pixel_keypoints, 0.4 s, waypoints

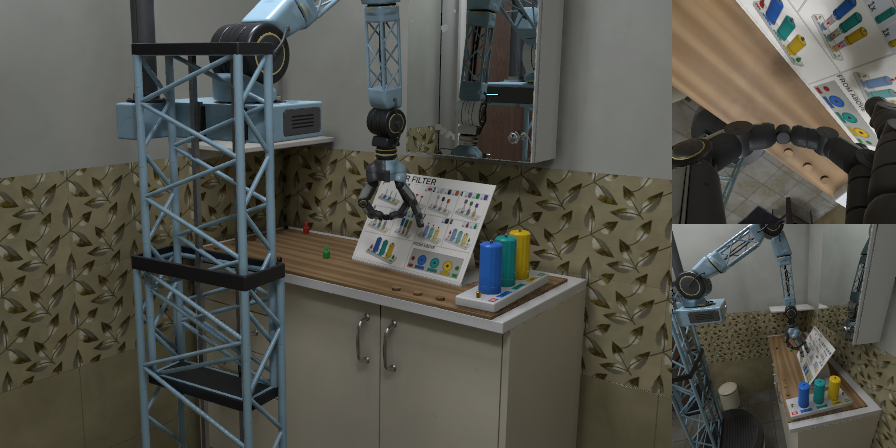R 143 -15 2300, 2 96 28, 100 -1 -2, 12, tips 0 -19 157, 30 95 176, 0 16 159, -30 94 176. Base. Camera 1493, 0 -98 -20

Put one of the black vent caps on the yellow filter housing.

R595420459590484460597483459t500505498i500500500m500492496r500500500 B500500500
